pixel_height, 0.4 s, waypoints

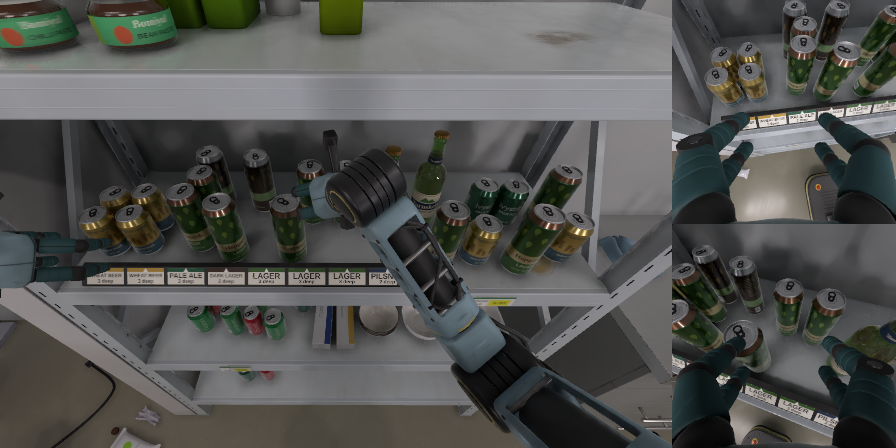R -19 349 417, -24 66 72, 95 -1 32, 79, tips 19 -48 131, 19 48 131, -19 48 131, -19 -48 131. L -396 347 284, 11 71 70, 99 -1 -15, 71, tips 19 43 131, 19 -44 131, -19 -43 131, -19 44 131. Base. Head 0 45. Camera 556, 0 71 70, 100 0 0

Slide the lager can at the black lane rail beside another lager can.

R299204207499469500501t500500500i500501500m500500500r500500500 L073252209500500500501t500500500i500500500m500499500r500500500 B500500500 E500500
